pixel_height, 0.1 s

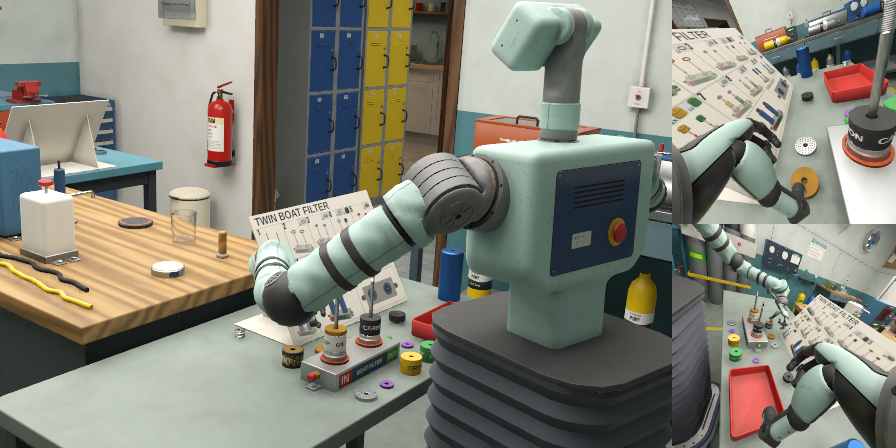R 372 493 1826, 6 91 -42, -99 0 -13, 36, tips 13 6 94, 13 73 95, 5 37 62. L -2 652 1633, 44 90 -7, -16 0 -99, 36, tips 13 -6 94, 12 -72 95, 5 -36 62. Base. Camera 722, 1 26 97, 100 -4 0

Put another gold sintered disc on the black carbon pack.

R487231229500500500501t500500500i500500499m500500499 L320336035501499502501t500499499i500500500m500500499
